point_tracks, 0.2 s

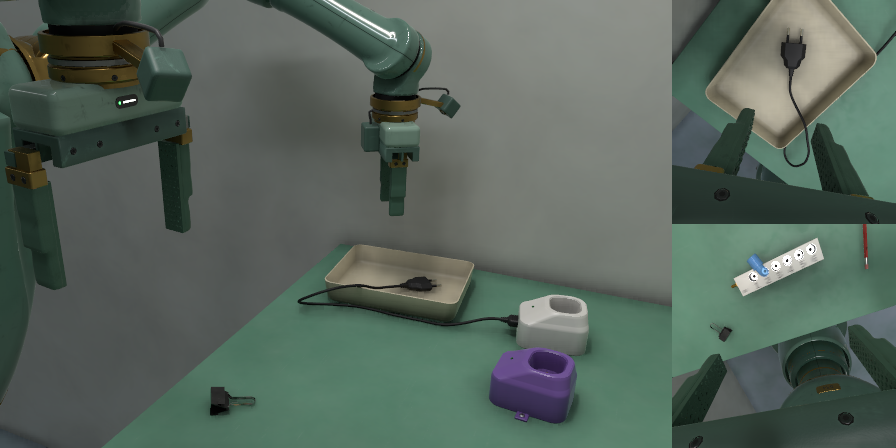R -162 12 498, -1 93 37, -53 31 -79, 110. L 81 -35 972, 0 93 37, 13 37 -92, 52. Camera 475, 1 -93 -37
0: (98.9, 76.6, 0.454)
1: (180.3, 213.2, 0.550)
2: (42.4, 271.0, 0.447)
10: (393.7, 117.5, 0.928)
11: (396.2, 207.4, 0.939)
12: (385.7, 190.9, 1.005)

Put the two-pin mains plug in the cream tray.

done
